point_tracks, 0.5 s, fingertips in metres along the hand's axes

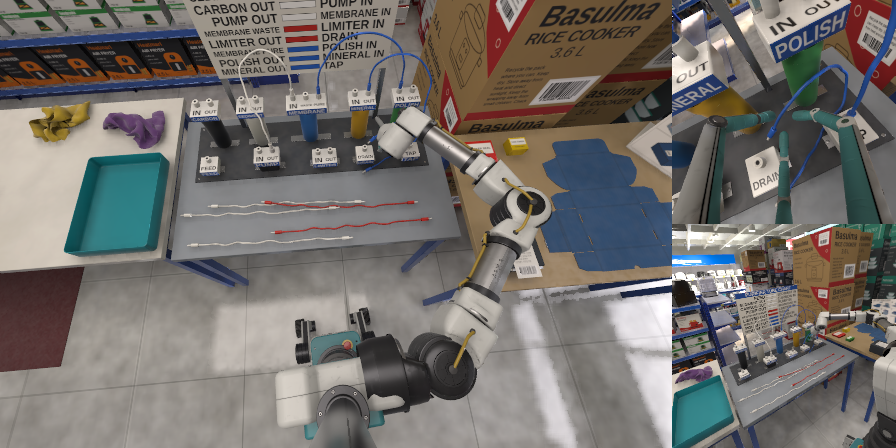R 187 -348 1055, 7 -40 91, 61 74 28, 30, tips 0 -21 199, 19 11 200, -19 11 200. Base. Camera 1739, 0 -36 -93
0: (387.8, 134.3, 0.946)
1: (380.6, 125.2, 1.048)
2: (388.2, 136.3, 1.062)
3 thumb: (0.000, -0.021, 0.199)
4 index: (0.019, 0.011, 0.200)
5 middle: (-0.019, 0.011, 0.200)
base: (0.000, 0.000, 0.000)

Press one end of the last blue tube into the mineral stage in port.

0: (387.4, 133.7, 0.960)
1: (380.3, 124.6, 1.063)
2: (387.7, 135.5, 1.077)
4 index: (0.018, 0.011, 0.199)
5 middle: (-0.018, 0.011, 0.200)
